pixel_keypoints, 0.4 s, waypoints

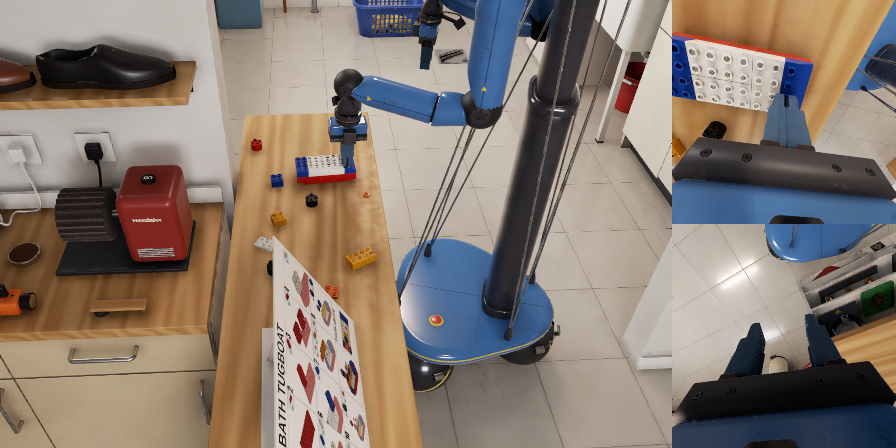R 271 -492 1869, 0 75 67, -22 65 -73, 50. L 29 -172 1655, -1 75 66, 99 -7 10, 3. Base. Camera 1034, 0 -75 -67

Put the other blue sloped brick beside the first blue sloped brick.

R591198500589248500586263500 L511343498516400498504401498 B500500500
